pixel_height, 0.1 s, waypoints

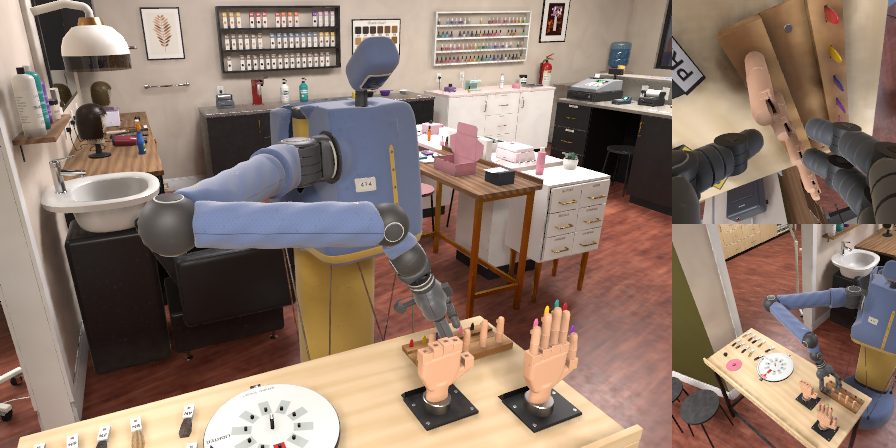R 262 680 1008, 46 86 22, 0 -24 97, 36, tips 0 -30 176, 15 29 178, -15 29 178. Base. Camera 767, -1 36 93, 100 2 0

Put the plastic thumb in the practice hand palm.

R449341061499500499501t500500500i500500500m500500500 B500500500
